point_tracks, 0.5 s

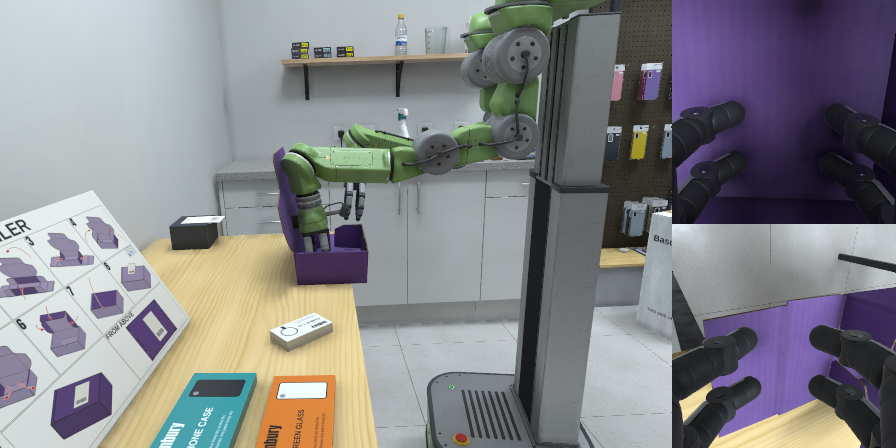R 52 -31 1375, -7 96 -27, 8 -27 -96, 32, tips 18 -24 147, 18 24 147, -18 24 147, -18 -24 147. L -34 99 1109, 18 95 25, 2 25 -97, 49, tips 19 33 146, 18 -33 146, -18 -33 146, -18 33 147. Base. Camera 404, -4 -96 -26
0: (354.6, 176.0, 1.408)
1: (351.3, 215.2, 1.400)
2: (353.2, 210.2, 1.350)
3: (0.018, -0.024, 0.147)
4: (0.018, 0.024, 0.147)
5: (-0.018, 0.024, 0.147)
6: (-0.018, -0.024, 0.147)
10: (311.3, 216.9, 1.078)
11: (320.8, 268.6, 1.075)
12: (321.1, 258.9, 1.142)
13: (0.019, 0.033, 0.146)
14: (0.018, -0.033, 0.146)
15: (-0.018, -0.033, 0.146)
16: (-0.018, 0.033, 0.147)
base: (0.000, 0.000, 0.000)

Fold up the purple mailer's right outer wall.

0: (358.6, 188.2, 1.459)
1: (354.2, 225.8, 1.444)
2: (356.4, 220.5, 1.396)
10: (311.8, 222.2, 1.082)
11: (322.6, 273.4, 1.080)
12: (322.7, 263.4, 1.147)
15: (-0.018, -0.038, 0.148)
16: (-0.018, 0.032, 0.148)
